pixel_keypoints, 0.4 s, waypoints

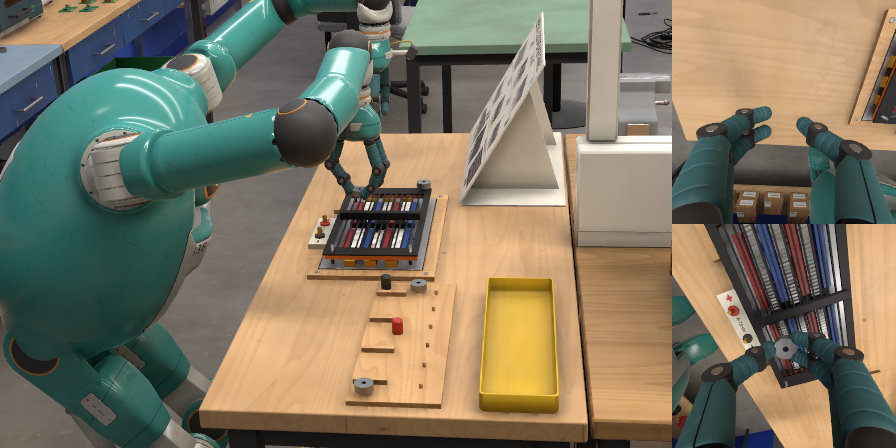R 38 -62 1902, 7 92 37, 91 10 -41, 14, tips 0 -17 145, 12 15 146, -12 15 146. L 82 -224 2213, 5 92 39, -15 39 -91, 27, tips 0 23 146, 12 -21 147, -12 -22 146. Base. Camera 779, -6 -92 -39

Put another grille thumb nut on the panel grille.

R511301572510396569520397572t500517493i500487495m500488495 L538241500539336499542324501t500500500i500500500m500500500 B500500500
